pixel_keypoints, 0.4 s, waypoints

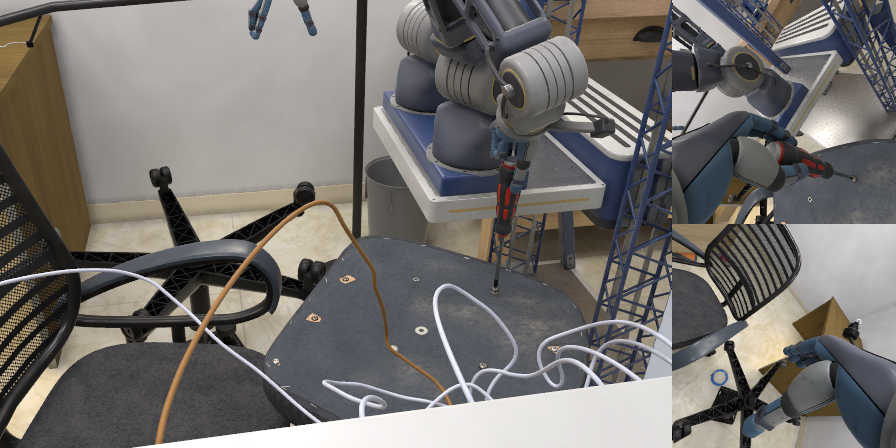R -91 -337 1220, 0 86 51, -98 9 -16, 81, tips 13 -10 103, 18 89 104, 3 90 105, -11 90 102. L 243 -63 958, 0 83 56, -4 55 -83, 21, tips 14 -20 104, 21 -52 105, 7 -55 105, -8 -36 47. Camera 1289, 1 -86 -51

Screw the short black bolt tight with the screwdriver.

R445122500476210500419214500 L688306504679433511665422492t500478493i499502499m498517492r500500500
